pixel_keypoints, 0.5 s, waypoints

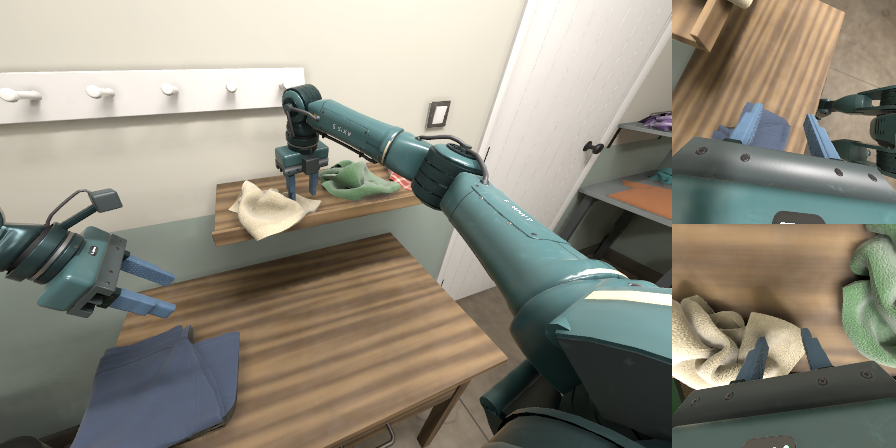R -83 -78 619, -9 74 67, 82 -33 47, 46. L -264 105 382, 51 52 69, 48 49 -73, 58. Base. Head -29 34. Camera 1420, 0 -83 -56

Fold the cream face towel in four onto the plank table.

R466392513456463514476454508 L229577476327656470331596478 B500500500 E500500
